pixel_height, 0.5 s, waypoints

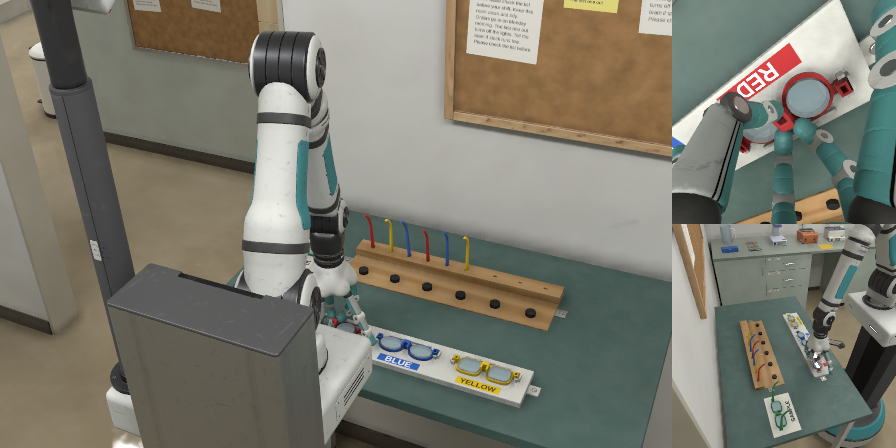R -62 1110 1336, 0 100 0, 45 0 89, 17, tips 0 -15 146, 97 -32 141, 10 14 147, -10 14 147, -101 -32 140. Base. Camera 1146, -3 55 84, 100 5 0

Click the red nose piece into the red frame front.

R332318039500500500485t500510494i493502504m492490493r508491494l500500501
